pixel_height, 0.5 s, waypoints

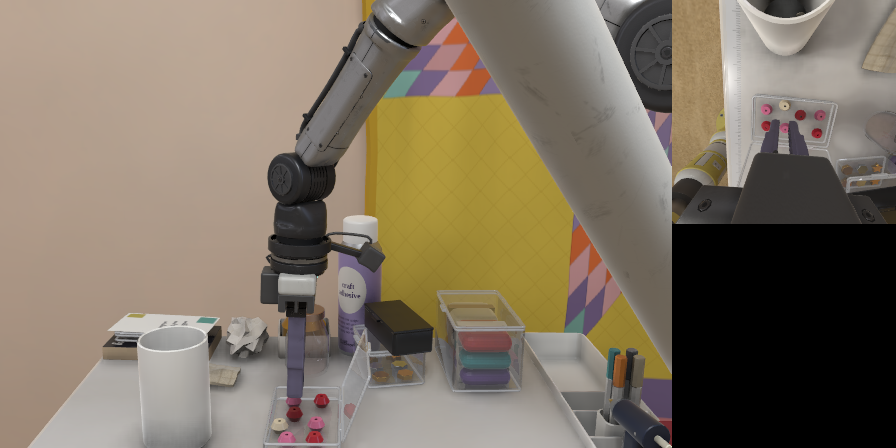R -46 360 758, -4 100 -1, 0 1 100, 12. Camera 425, 0 22 98, 100 0 0

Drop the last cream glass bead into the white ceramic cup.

R297418020501501496500
